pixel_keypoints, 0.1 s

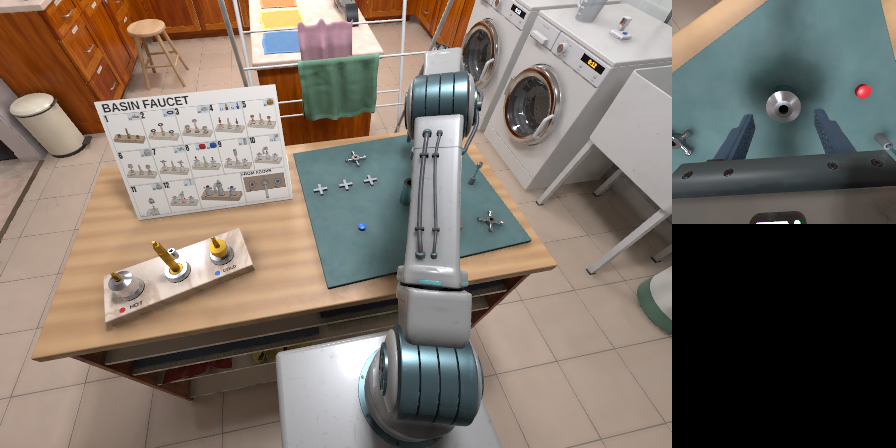R 258 -253 928, 0 59 81, 98 16 -12, 68. Base. Camera 682, 0 -59 -80

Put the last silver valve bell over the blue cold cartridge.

R594321508 B500500500
